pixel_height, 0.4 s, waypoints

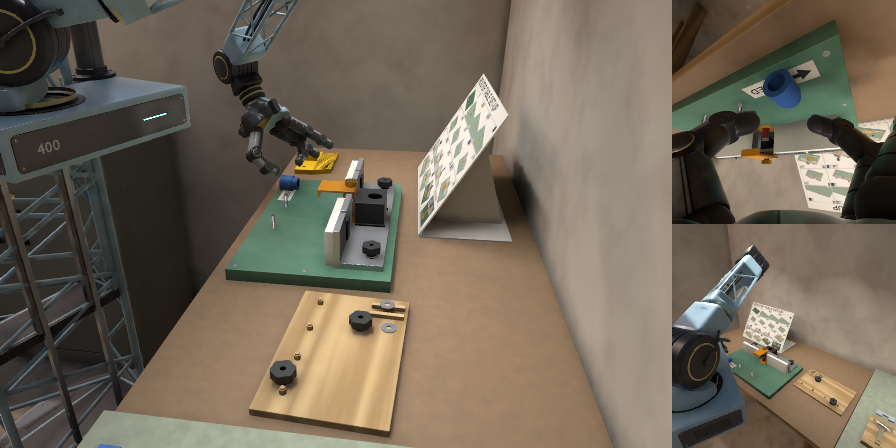R -116 436 1210, 45 81 -38, 67 -3 74, 52, tips 0 -39 161, 30 124 157, 0 36 163, -30 125 157. Base. Camera 518, 0 44 90, 100 1 0

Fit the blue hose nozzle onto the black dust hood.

R286170073486452474501t500500500i500500500m500500500r500500501 B500500500
